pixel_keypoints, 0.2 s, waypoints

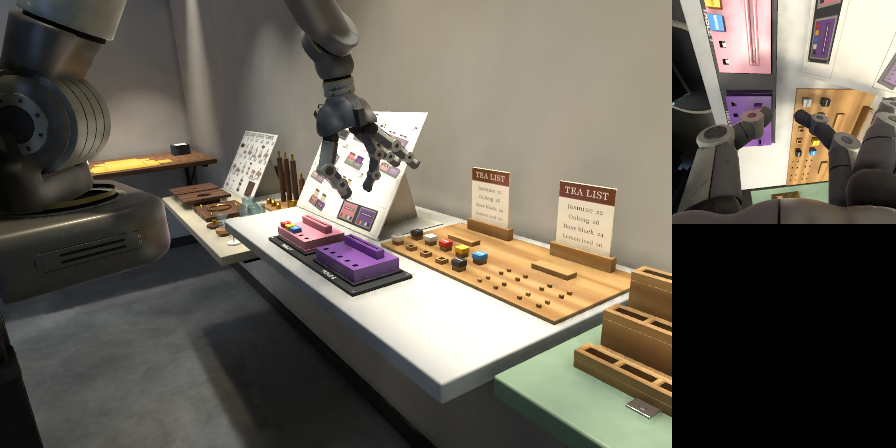R 41 -79 923, 19 92 35, 85 -33 41, 29, tips 0 -27 176, 30 122 160, 0 25 178, -30 125 157. Base. Camera 327, -7 -96 -29

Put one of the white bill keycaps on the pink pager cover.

R534361502534454502551445500t500500500i500503498m500500500r500500501 B500500500
